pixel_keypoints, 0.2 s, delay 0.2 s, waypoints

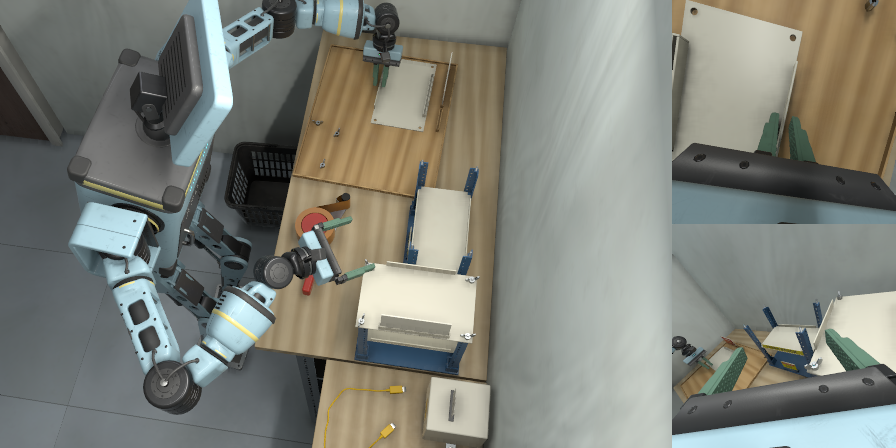R 48 45 1598, 87 -27 41, 41 86 -30, 110. L 134 -434 2184, -5 73 68, -97 -19 13, 16. Base. Camera 1778, -2 -46 -89

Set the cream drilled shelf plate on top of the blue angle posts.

R473552500 L546239506537289506548292506 B500500500
